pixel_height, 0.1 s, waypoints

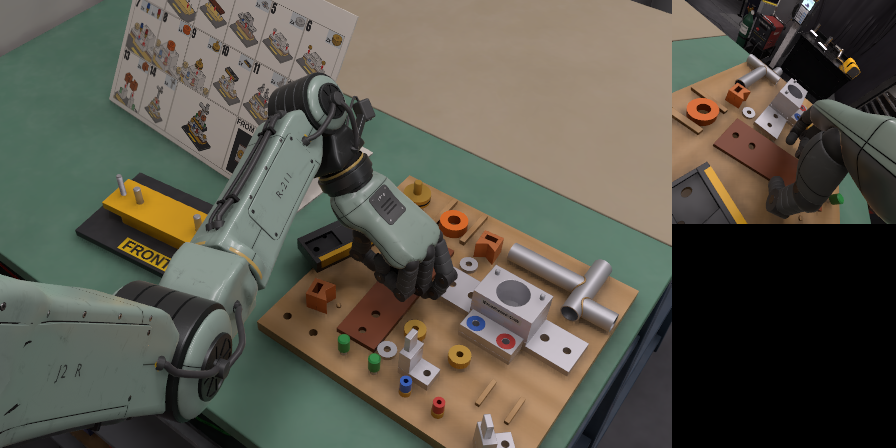R 76 777 638, 0 100 0, 81 0 -58, 36, tips 20 18 136, 20 95 138, 8 53 89, -13 49 79. Base. Camera 819, 0 73 69, 100 1 0

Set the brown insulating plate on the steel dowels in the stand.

R398284030500500500501t499500500i500500500m500500500r500500500 B500500500
